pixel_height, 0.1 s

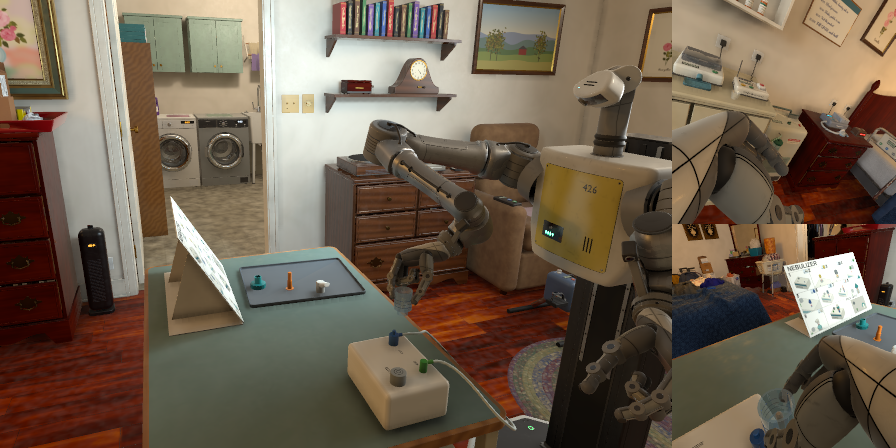R 160 475 962, -31 76 -57, -88 1 48, 20, tips 14 25 134, 16 74 135, 7 49 67, -11 47 60. L 335 367 480, -83 50 -24, -28 0 96, 22, tips 14 -24 134, 16 -77 135, 7 -48 80, -11 -43 71. Base. Camera 658, 1 31 95, 100 -2 0

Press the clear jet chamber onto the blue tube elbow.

R402297180500500501484t507532490i505469489m500500500r500499501 L607396291500500500501t499500500i500500500m500500500r500500500 B500500500
